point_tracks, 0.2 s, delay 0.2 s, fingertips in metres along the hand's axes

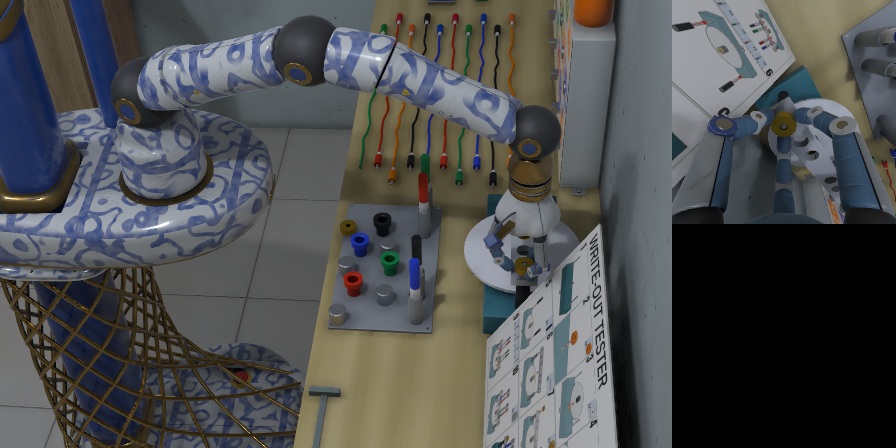R 285 60 1615, 7 73 68, -34 -62 70, 28, tips 0 -21 147, 19 11 147, -19 11 147. Base. Camera 1302, -7 -73 -68
0: (527.4, 203.6, 1.533)
1: (530.7, 272.9, 1.598)
2: (516.0, 252.3, 1.631)
3 thumb: (0.000, -0.021, 0.147)
4 index: (0.019, 0.011, 0.147)
5 middle: (-0.019, 0.011, 0.147)
base: (0.000, 0.000, 0.000)

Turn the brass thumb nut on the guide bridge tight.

0: (527.3, 204.3, 1.533)
1: (523.7, 270.2, 1.604)
2: (522.6, 256.0, 1.626)
3 thumb: (0.000, -0.014, 0.144)
4 index: (0.010, 0.006, 0.144)
5 middle: (-0.010, 0.006, 0.144)
